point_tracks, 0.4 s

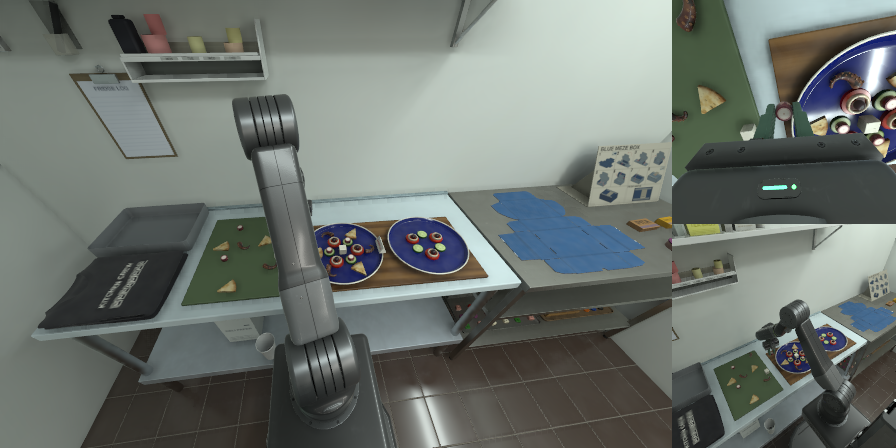R -147 11 918, 0 74 67, 100 -2 3, 24. Base. Head -7 42. Camera 718, 0 -74 -67
0: (295.7, 202.1, 0.837)
1: (293.7, 225.8, 0.917)
2: (304.5, 225.5, 0.918)
base: (0.000, 0.000, 0.000)
head: (-0.120, 0.733)

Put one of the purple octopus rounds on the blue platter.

0: (326.9, 203.9, 0.830)
1: (322.5, 227.6, 0.910)
2: (332.9, 227.3, 0.911)
head: (-0.118, 0.733)
